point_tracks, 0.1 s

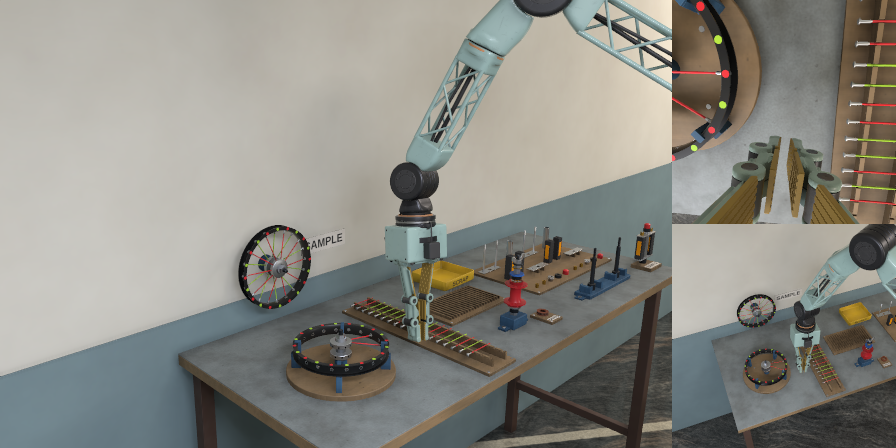R 186 241 1520, 3 100 9, 81 -8 58, 10. Base. Camera 733, 0 -96 -28
0: (415.8, 276.9, 1.509)
1: (412.1, 330.4, 1.511)
2: (421.9, 328.1, 1.528)
base: (0.000, 0.000, 0.000)

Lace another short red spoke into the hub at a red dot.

0: (420.4, 280.2, 1.490)
1: (422.2, 334.0, 1.496)
2: (428.0, 329.7, 1.521)
